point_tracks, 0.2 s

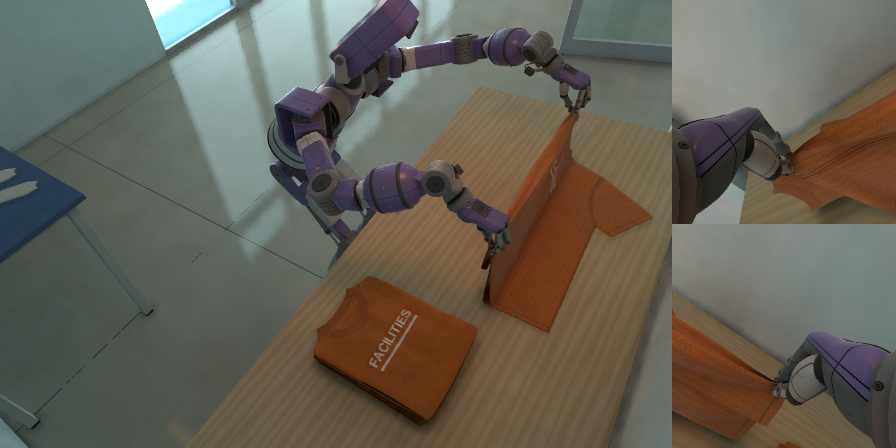R 384 48 1129, 33 74 59, 76 16 -63, 1, tips 16 35 125, 21 51 126, 8 52 126, -12 47 122. L 731 -354 1439, 32 74 59, -76 -17 63, 1, tips 15 -36 125, 22 -52 126, 2 -51 126, -13 -47 122. Base. Camera 1134, -10 -66 -74
0: (488.4, 204.7, 1.058)
1: (490.8, 242.0, 1.135)
2: (499.5, 243.7, 1.122)
3: (0.016, 0.035, 0.125)
4: (0.021, 0.051, 0.126)
5: (0.008, 0.052, 0.126)
6: (-0.012, 0.047, 0.122)
10: (573.0, 70.6, 1.369)
11: (570.3, 107.1, 1.446)
12: (577.8, 107.2, 1.433)
13: (0.015, -0.036, 0.125)
14: (0.022, -0.052, 0.126)
15: (0.002, -0.051, 0.126)
16: (-0.013, -0.047, 0.122)
base: (0.000, 0.000, 0.000)

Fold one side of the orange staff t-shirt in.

0: (498.2, 199.8, 1.033)
1: (502.2, 239.0, 1.106)
2: (510.6, 240.4, 1.093)
3: (0.021, 0.079, 0.102)
4: (0.018, 0.025, 0.112)
5: (0.005, 0.039, 0.119)
10: (581.9, 64.6, 1.343)
11: (580.8, 102.0, 1.417)
12: (588.1, 101.8, 1.404)
13: (0.021, -0.079, 0.102)
14: (0.019, -0.025, 0.113)
15: (0.005, -0.040, 0.119)
16: (-0.012, -0.047, 0.122)
